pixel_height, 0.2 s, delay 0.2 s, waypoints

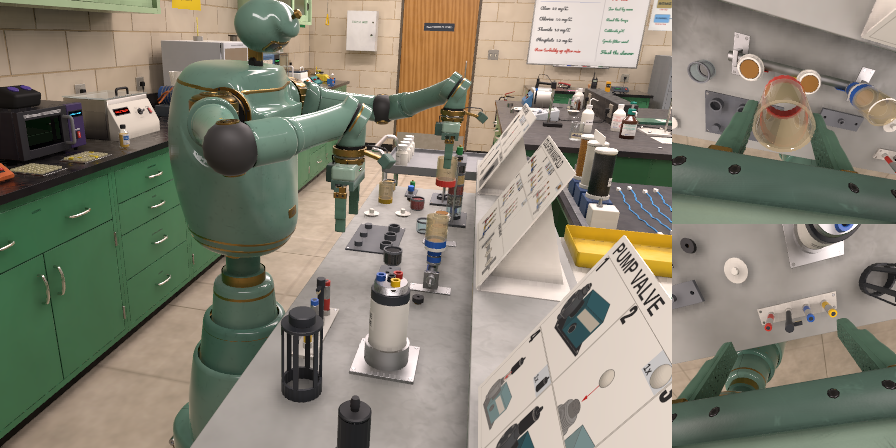R 34 368 1091, 0 100 0, -25 0 -97, 110. L 336 345 1546, 0 100 0, -23 0 -97, 56. Base. Camera 645, 1 33 94, 100 -3 0

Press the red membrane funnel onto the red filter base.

R346216277500500500500 L447161301500501499490 B500558500
